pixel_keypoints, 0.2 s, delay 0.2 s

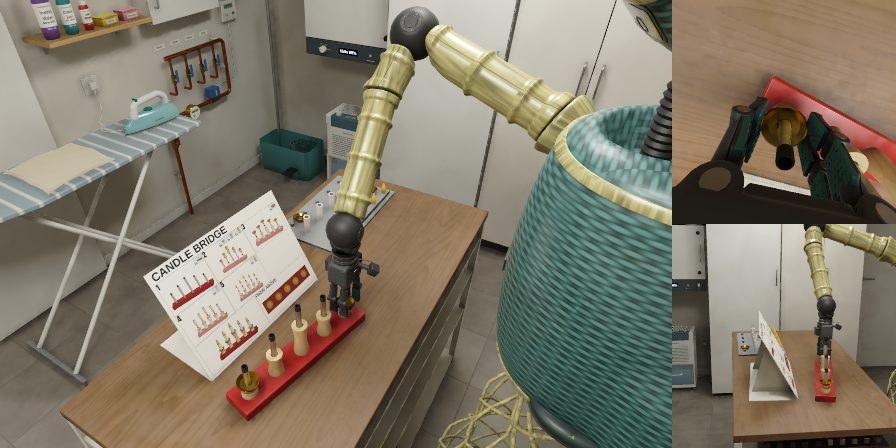R 24 199 1185, 1 80 60, -53 52 -67, 49. Base. Camera 947, -1 -80 -60

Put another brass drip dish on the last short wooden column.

R508561500516598504500628496 B500500500
